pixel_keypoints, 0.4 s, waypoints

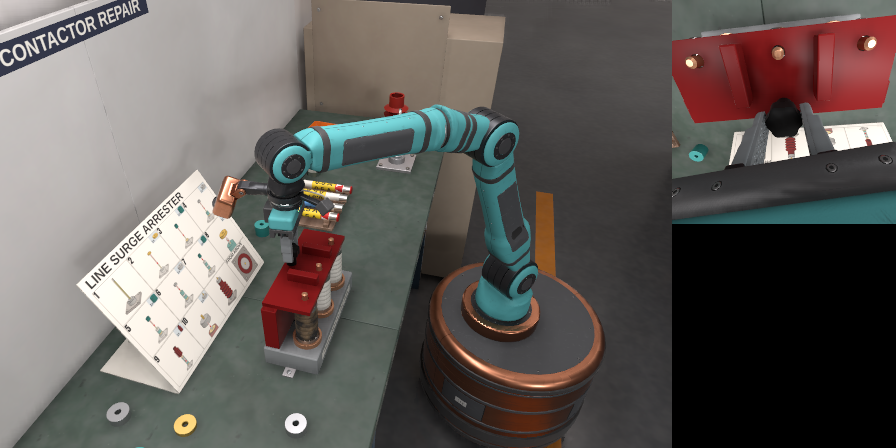R -96 54 1046, 1 80 60, -16 59 -79, 36. Camera 878, -1 -80 -60

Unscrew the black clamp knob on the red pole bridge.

R450467500451533484457540516
